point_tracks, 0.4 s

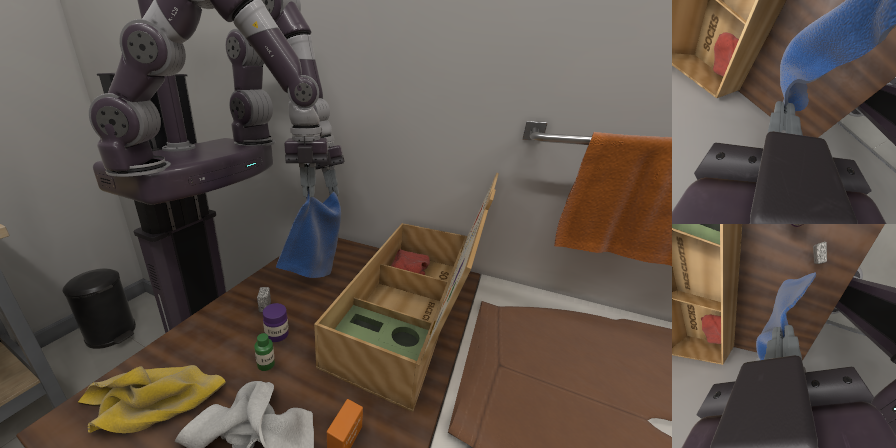R -66 -81 777, 1 91 41, -100 0 2, 5. L -6 -95 918, 23 94 26, -97 20 14, 3. Base. Camera 532, -1 -91 -41
0: (305.4, 139.7, 0.728)
1: (312.9, 189.7, 0.777)
2: (302.8, 189.8, 0.778)
10: (323.0, 148.7, 0.888)
11: (329.2, 191.1, 0.920)
12: (336.7, 189.4, 0.917)
base: (0.000, 0.000, 0.000)

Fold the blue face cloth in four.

0: (299.6, 145.0, 0.742)
1: (306.3, 193.7, 0.793)
2: (298.3, 194.0, 0.791)
10: (325.4, 141.9, 0.886)
11: (328.2, 184.2, 0.929)
12: (334.7, 183.7, 0.923)
